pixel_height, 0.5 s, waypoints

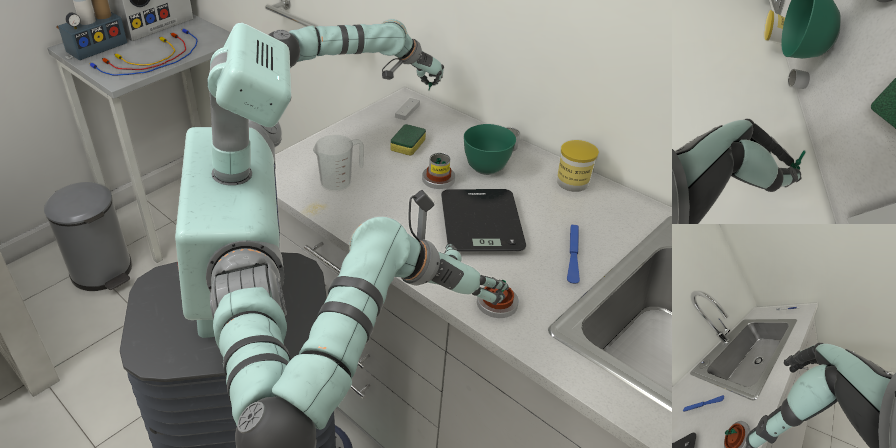R 184 735 773, 42 54 73, 72 29 -63, 81, tips 13 -10 103, 18 89 104, 3 90 105. L 220 903 1678, 13 85 51, -97 -1 25, 1, tips 13 -29 105, 13 -48 106, 5 -37 58. Base. Camera 1031, -2 64 77, 100 4 0

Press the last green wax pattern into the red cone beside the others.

R475268296500500500500 L453094149498502500499t502495498i501504498m500500500 B500500500
